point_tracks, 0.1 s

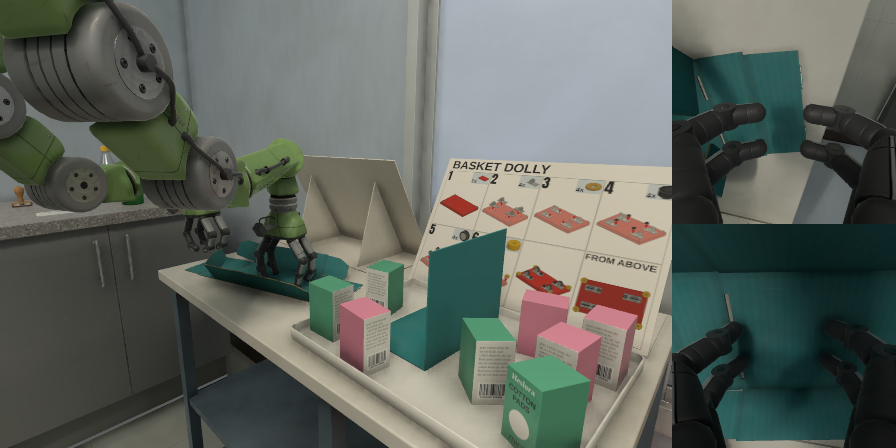R -111 114 856, 1 97 24, -87 -11 48, 72, tips 18 -44 146, 18 44 146, -18 44 146, -18 -44 146. L -326 69 973, 9 98 15, -77 -3 64, 29, tips 18 23 131, 18 -23 130, -18 -23 130, -18 23 130. Base. Camera 320, -1 -97 -23
0: (283.0, 221.8, 0.828)
1: (302.5, 277.5, 0.834)
2: (269.0, 270.5, 0.878)
3: (0.018, -0.044, 0.146)
4: (0.018, 0.044, 0.146)
5: (-0.018, 0.044, 0.146)
6: (-0.018, -0.044, 0.146)
10: (200.2, 203.4, 0.955)
11: (201.7, 249.5, 0.988)
12: (212.5, 250.9, 0.957)
13: (0.018, 0.023, 0.131)
14: (0.018, -0.023, 0.130)
15: (-0.018, -0.023, 0.130)
16: (-0.018, 0.023, 0.130)
base: (0.000, 0.000, 0.000)

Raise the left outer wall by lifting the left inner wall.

0: (282.7, 225.1, 0.827)
1: (299.4, 280.3, 0.836)
2: (271.1, 274.4, 0.873)
4: (0.018, 0.039, 0.147)
5: (-0.018, 0.044, 0.147)
6: (-0.018, -0.041, 0.147)
10: (197.8, 205.8, 0.959)
11: (199.2, 251.9, 0.991)
12: (212.4, 252.5, 0.965)
